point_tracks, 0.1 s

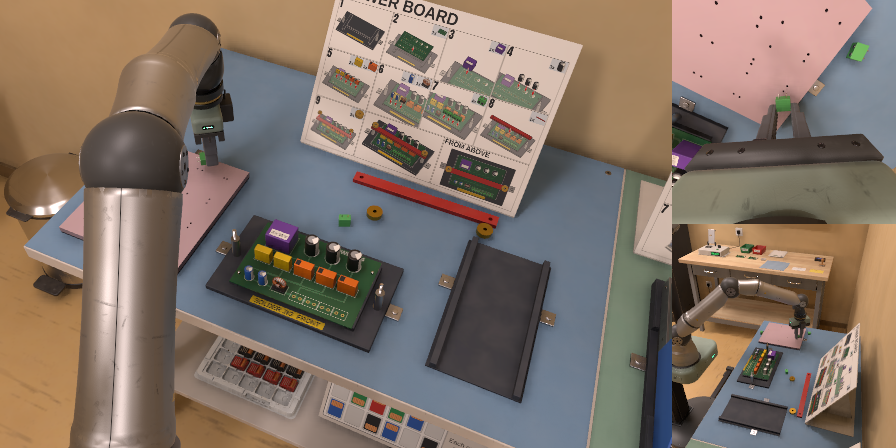R -218 -123 1039, -5 64 76, -26 -75 61, 19. Base. Camera 760, 6 -65 -76
0: (201.7, 97.1, 0.947)
1: (211.3, 160.1, 1.027)
2: (208.2, 145.1, 1.051)
base: (0.000, 0.000, 0.000)

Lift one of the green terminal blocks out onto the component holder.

0: (188.7, 115.1, 0.916)
1: (199.2, 175.1, 1.000)
2: (197.1, 167.1, 1.013)
